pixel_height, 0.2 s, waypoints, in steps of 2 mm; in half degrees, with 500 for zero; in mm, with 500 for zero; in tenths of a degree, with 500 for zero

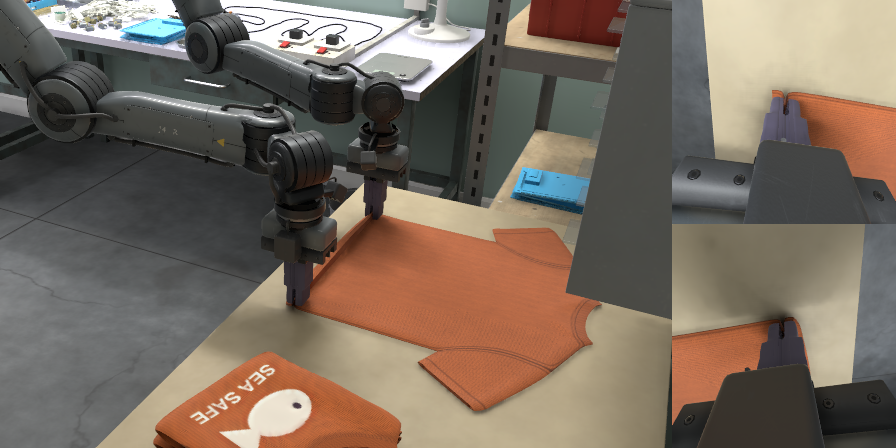R -31 597 897, 0 100 0, -91 0 40, 3. L 91 596 1169, 1 100 0, 91 0 -41, 3. Base. Camera 1366, 2 47 88, 100 -4 0

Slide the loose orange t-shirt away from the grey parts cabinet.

R288289384500500500497 L366207385500500500497
